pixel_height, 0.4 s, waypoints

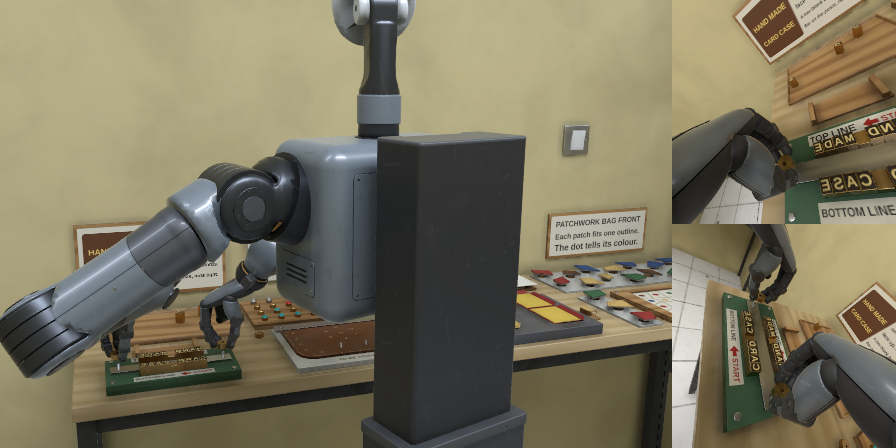R -226 518 1337, -1 100 0, -93 -1 36, 17, tips 17 26 123, 25 60 125, 6 61 124, -14 43 56. L -412 517 1278, 0 100 1, 63 1 -78, 18, tips 17 -31 123, 25 -65 124, 6 -65 124, -14 -42 56. Base. Camera 578, 0 21 98, 100 0 0

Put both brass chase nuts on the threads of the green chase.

R220342054496500503485t502516496i499491497m500493497r500500500 L119354054500500500485t500488497i499506498m500506498r500500500 B500500500
